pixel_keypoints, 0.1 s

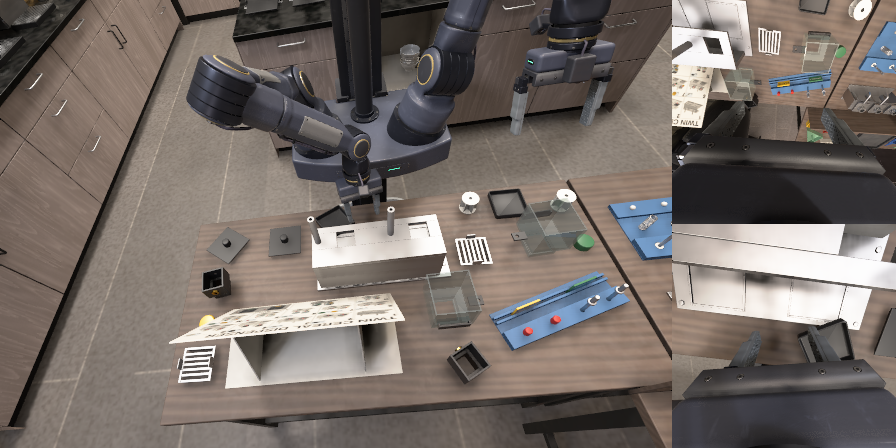R 76 -30 915, 17 71 69, -96 28 -5, 67. L 381 -180 583, 14 80 58, 99 -12 -7, 110. Base. Camera 832, -13 -55 -83

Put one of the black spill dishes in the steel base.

R521431499546473501505492499 L731235500
